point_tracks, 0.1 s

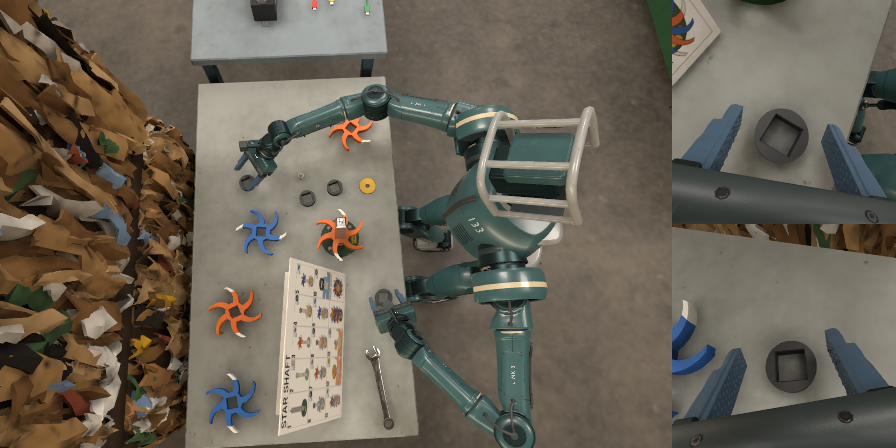R -295 -152 1355, -62 56 55, -54 -81 21, 72. L 148 224 1272, -21 -42 88, 95 -29 8, 72. Base. Camera 1332, 1 -26 -97
0: (263.3, 152.0, 1.289)
1: (251.0, 187.5, 1.345)
2: (236.9, 165.2, 1.365)
10: (397.0, 321.7, 1.166)
11: (397.9, 292.1, 1.276)
12: (369.4, 301.4, 1.268)
base: (0.000, 0.000, 0.000)

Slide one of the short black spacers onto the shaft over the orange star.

0: (263.7, 153.2, 1.296)
1: (251.4, 188.3, 1.353)
2: (237.4, 166.1, 1.372)
10: (396.8, 321.7, 1.166)
11: (397.9, 292.1, 1.276)
12: (369.3, 301.3, 1.268)
